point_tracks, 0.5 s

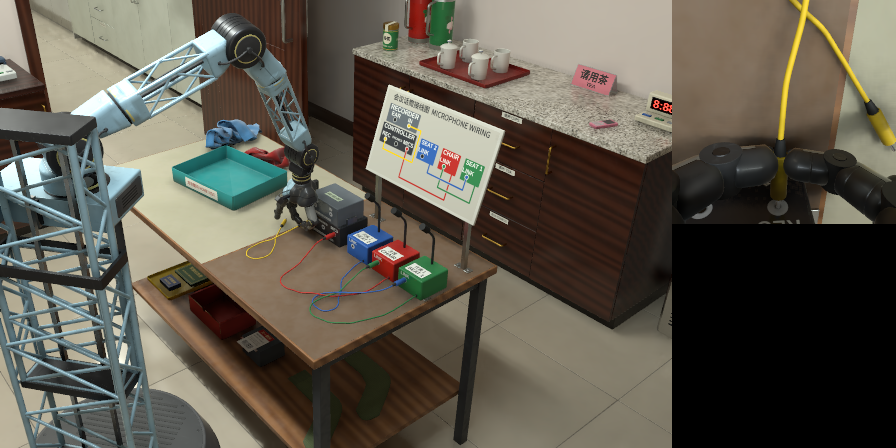R -114 3 2456, -3 81 58, -62 -47 63, 3, tips 0 -16 157, 30 96 176, 0 10 159, -30 95 176. Base. Camera 1280, 0 -86 -51
0: (300.5, 193.5, 2.385)
1: (302.5, 225.4, 2.448)
2: (298.3, 222.1, 2.463)
3: (0.000, -0.016, 0.157)
4: (0.030, 0.096, 0.176)
5: (0.000, 0.010, 0.159)
6: (-0.030, 0.095, 0.176)
base: (0.000, 0.000, 0.000)

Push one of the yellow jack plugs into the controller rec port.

0: (302.1, 192.5, 2.389)
1: (305.3, 223.6, 2.456)
2: (301.6, 220.7, 2.468)
3: (0.000, -0.001, 0.147)
4: (0.030, 0.095, 0.176)
5: (0.000, -0.014, 0.143)
6: (-0.030, 0.095, 0.177)
